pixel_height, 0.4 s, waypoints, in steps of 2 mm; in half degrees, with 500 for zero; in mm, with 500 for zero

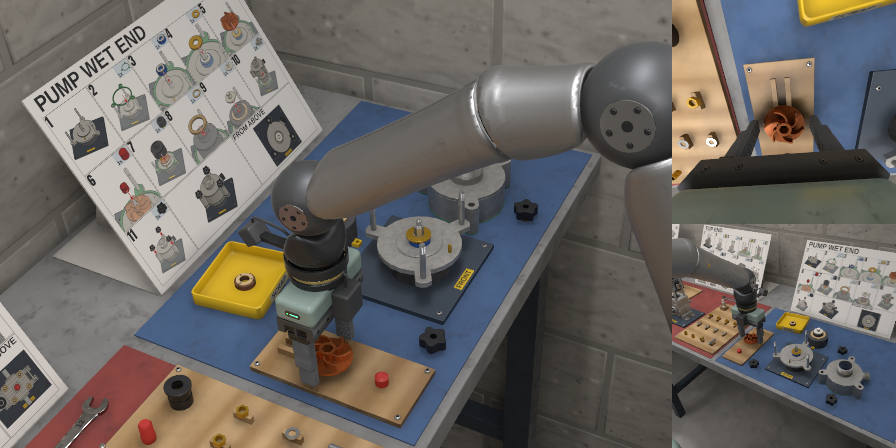R -74 822 791, 0 100 -1, 50 1 87, 72. Camera 1714, -5 62 78, 100 8 0

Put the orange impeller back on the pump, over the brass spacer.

R326352444500500500500
